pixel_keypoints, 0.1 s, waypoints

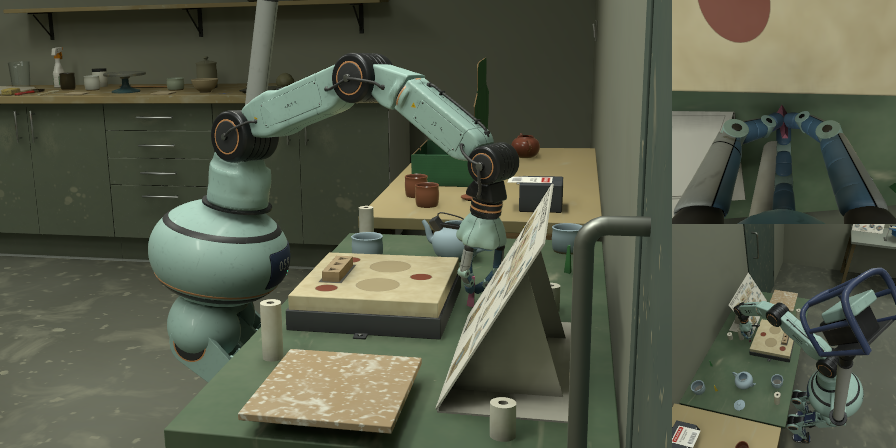R 270 121 1823, -10 93 34, 66 -20 72, 1, tips 0 -9 146, 7 4 146, -8 4 146. Base. Camera 1362, -3 -97 -24

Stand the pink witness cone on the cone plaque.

R645502499633588501637586498t500508496i489494493m511494494 B500500500
